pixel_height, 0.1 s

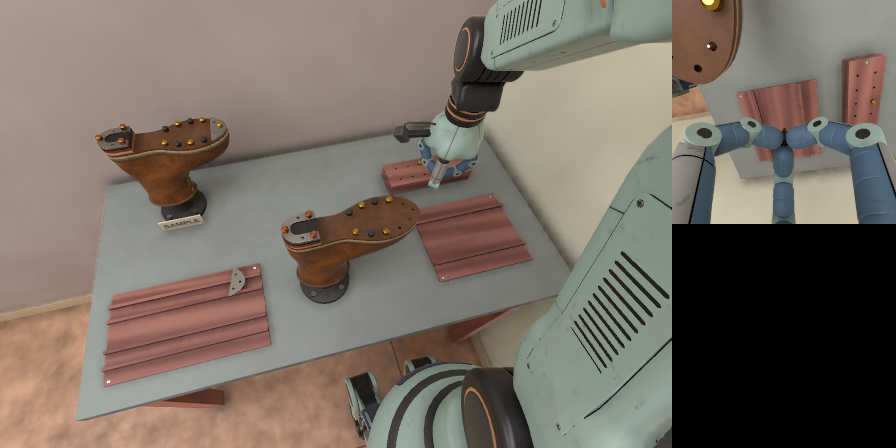R 195 492 394, 0 100 0, 44 0 90, 6, tips 0 -10 132, 9 6 132, -10 5 132. Base. Head -14 60. Camera 747, 0 86 50, 100 0 0

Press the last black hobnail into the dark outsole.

R427184275499493500499t500516488i480486480m522489479 B500500500
